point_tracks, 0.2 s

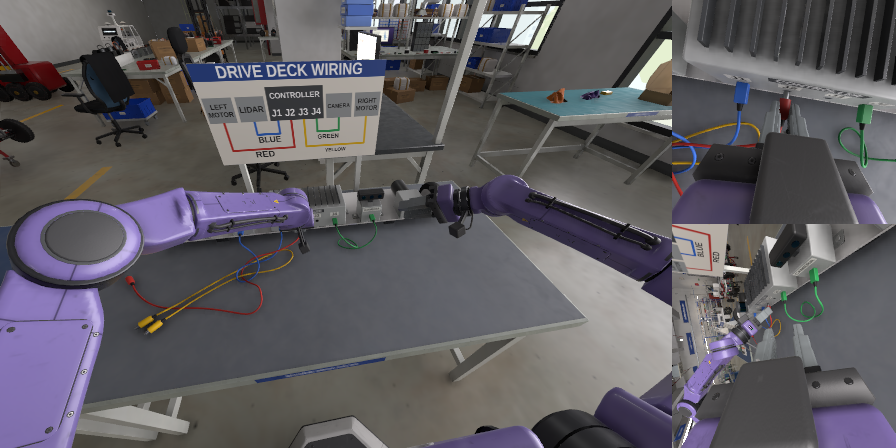R 191 -39 608, -76 9 64, 58 53 62, 27. L -119 11 727, -8 23 97, 99 -11 11, 14. Base. Camera 1378, 0 -73 -68
0: (454.0, 202.1, 0.531)
1: (401.8, 203.8, 0.593)
2: (408.5, 213.5, 0.622)
10: (294.8, 216.8, 0.611)
11: (303.5, 225.9, 0.729)
12: (292.9, 227.0, 0.726)
base: (0.000, 0.000, 0.000)

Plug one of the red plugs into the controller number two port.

0: (454.1, 202.0, 0.531)
1: (401.9, 203.8, 0.593)
2: (408.6, 213.5, 0.622)
10: (294.8, 215.2, 0.617)
11: (301.3, 224.7, 0.734)
12: (295.2, 225.3, 0.732)
